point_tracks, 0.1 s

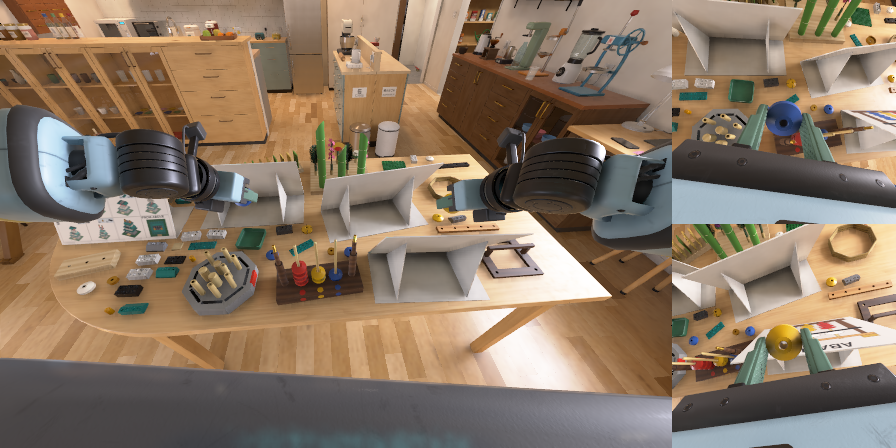R 249 -44 476, -6 5 100, 100 -7 7, 42. L -207 -62 496, 12 6 99, 98 12 -13, 42. Base. Head 3 45. Camera 671, 0 -70 -71
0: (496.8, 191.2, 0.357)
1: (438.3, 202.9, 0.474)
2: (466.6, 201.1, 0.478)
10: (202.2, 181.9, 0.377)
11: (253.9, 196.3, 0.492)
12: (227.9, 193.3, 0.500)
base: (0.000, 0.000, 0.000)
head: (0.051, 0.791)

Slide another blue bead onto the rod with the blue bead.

0: (496.8, 191.5, 0.355)
1: (440.4, 202.8, 0.473)
2: (464.2, 201.3, 0.476)
10: (200.9, 182.3, 0.376)
11: (250.9, 196.4, 0.491)
12: (229.0, 193.8, 0.498)
base: (0.014, -0.011, 0.050)
head: (0.052, 0.788)
